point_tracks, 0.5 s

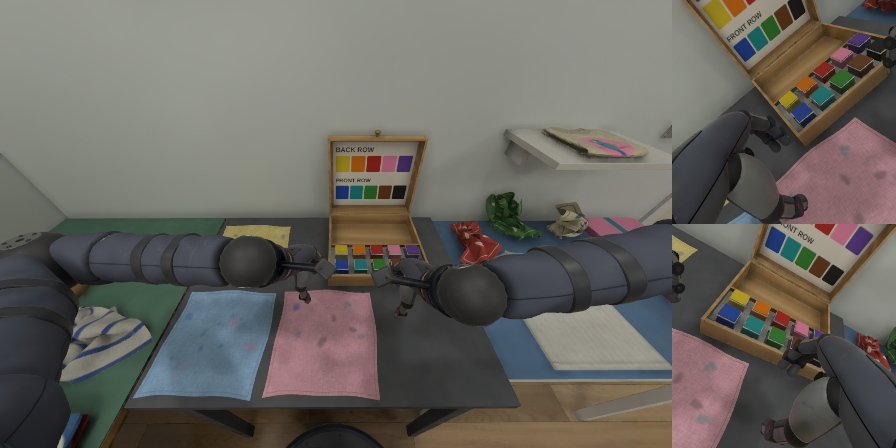R 131 154 484, -16 72 67, 12 -66 74, 59, tips 15 10 124, 24 84 125, 7 84 125, -9 40 66, -22 39 59. L -54 133 507, 15 76 63, -22 65 -73, 59, tips 15 -10 124, 24 -84 125, 7 -84 125, -10 -40 66, -22 -39 60. Base. Head 5 42. Camera 1370, 0 -74 -67
0: (418.8, 260.5, 0.403)
1: (397.7, 312.5, 0.454)
2: (394.7, 279.2, 0.513)
3: (0.015, 0.010, 0.124)
4: (0.024, 0.084, 0.125)
5: (0.007, 0.084, 0.125)
6: (-0.009, 0.040, 0.066)
7: (-0.022, 0.039, 0.059)
10: (297.6, 244.7, 0.431)
11: (305.5, 297.7, 0.479)
12: (316.0, 268.1, 0.536)
13: (0.015, -0.010, 0.124)
14: (0.024, -0.084, 0.125)
15: (0.007, -0.084, 0.125)
16: (-0.010, -0.040, 0.066)
17: (-0.022, -0.039, 0.060)
base: (0.000, 0.000, 0.000)
head: (0.088, 0.731)

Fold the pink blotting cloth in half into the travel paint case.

0: (417.8, 260.9, 0.401)
1: (396.9, 313.1, 0.452)
2: (394.0, 279.4, 0.511)
5: (0.007, 0.083, 0.125)
7: (-0.021, 0.039, 0.059)
10: (295.4, 245.5, 0.428)
11: (304.0, 298.6, 0.476)
12: (314.7, 268.7, 0.533)
14: (0.024, -0.083, 0.125)
16: (-0.010, -0.041, 0.065)
17: (-0.021, -0.039, 0.059)
base: (-0.024, -0.002, 0.150)
head: (0.090, 0.732)
